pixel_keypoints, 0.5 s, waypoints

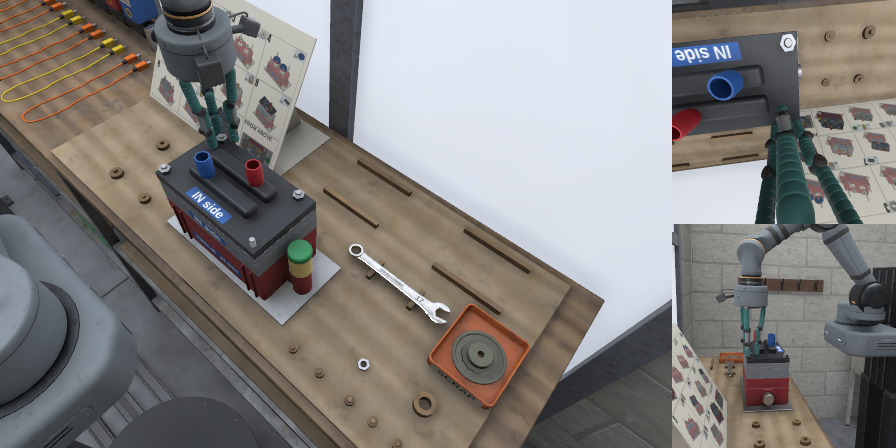R -195 -153 745, -2 58 81, -100 -7 3, 27. Base. Camera 1560, 2 -59 -81

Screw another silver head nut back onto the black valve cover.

R369273500392351517376377482 B500500500
